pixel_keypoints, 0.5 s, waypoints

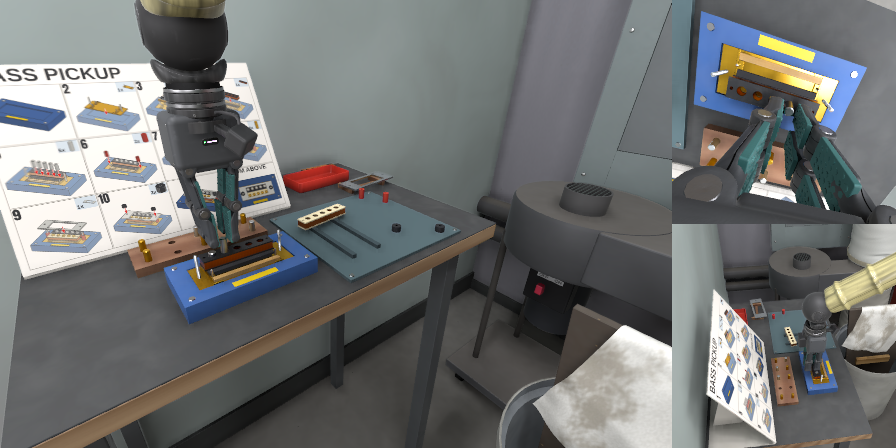R -158 3 456, -1 89 45, -80 27 -54, 14. Camera 274, 1 -90 -44

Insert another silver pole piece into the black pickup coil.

R366354478392487488367497487
